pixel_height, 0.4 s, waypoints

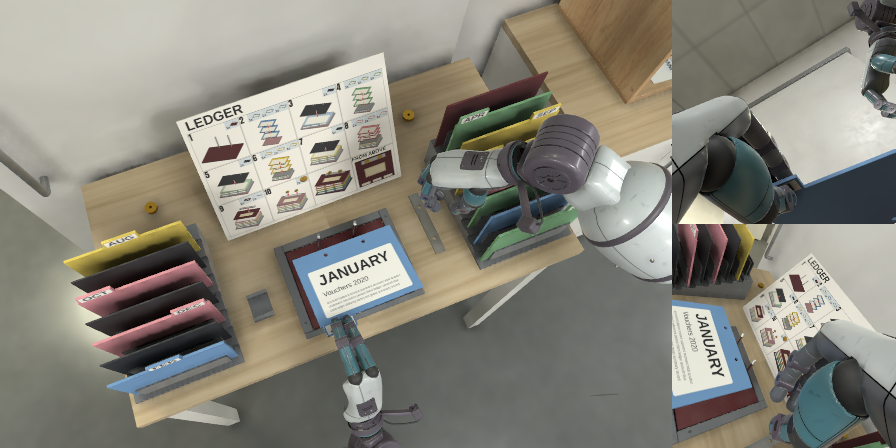R 191 864 390, 2 100 0, -90 2 43, 13, tips 21 41 153, 34 75 155, 9 75 154. L 12 974 194, -33 -4 94, 4 100 6, 0, tips 20 -46 152, 27 -65 152, 6 -67 154. Base. Camera 1114, -1 93 38, 100 1 0

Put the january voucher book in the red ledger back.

R446202250500500500501t500500500i500500500m500500501 L344324135508502493500t505474490i502516492m501509496 B500500500
